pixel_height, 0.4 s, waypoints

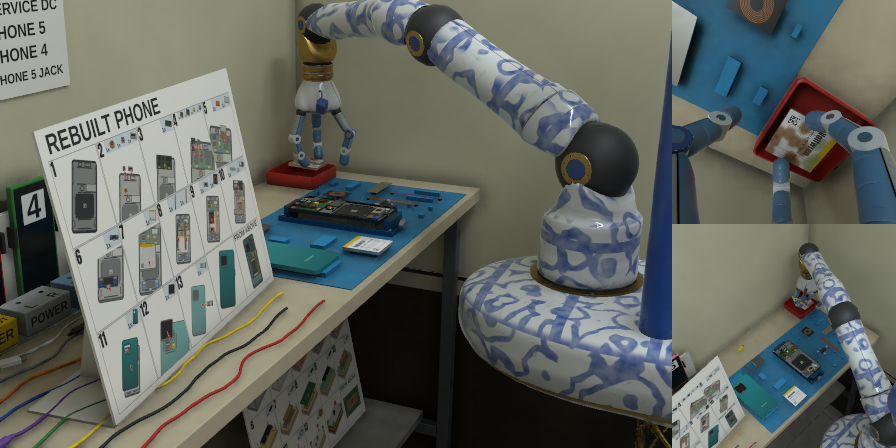R -33 424 1740, 1 100 1, -91 0 41, 64, tips 0 -53 147, 31 14 149, -31 14 149. Base. Camera 477, 0 31 95, 100 0 0

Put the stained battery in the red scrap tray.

R318167029501502502485t500500500i486497496m513497496 B500500500
